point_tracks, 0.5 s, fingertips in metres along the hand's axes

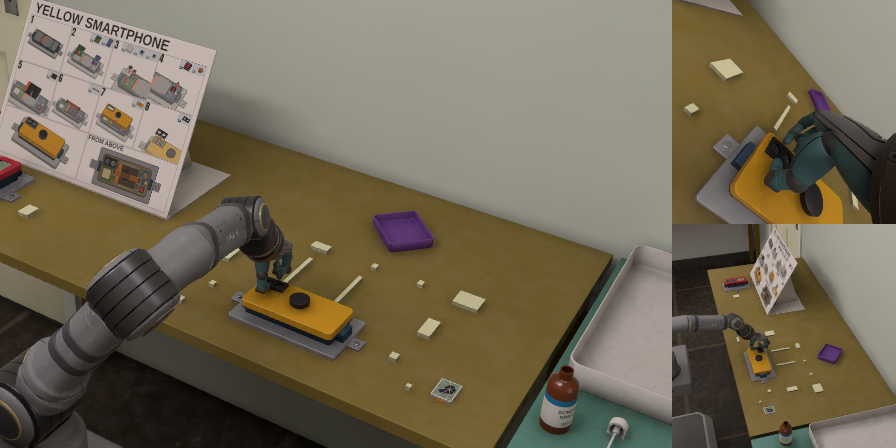R -102 100 1622, -6 84 53, 51 -43 74, 15, tips 14 20 91, 14 58 92, 5 37 55. Base. Camera 991, 6 -85 -53
0: (274.5, 222.1, 1.558)
1: (266.6, 289.0, 1.609)
2: (278.5, 278.8, 1.635)
3 thumb: (0.014, 0.020, 0.091)
4 index: (0.014, 0.058, 0.092)
5 middle: (0.005, 0.037, 0.055)
base: (0.000, 0.000, 0.000)

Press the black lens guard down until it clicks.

0: (275.0, 218.3, 1.554)
1: (268.4, 284.6, 1.608)
2: (280.4, 273.7, 1.634)
4 index: (0.014, 0.058, 0.091)
5 middle: (0.005, 0.037, 0.062)
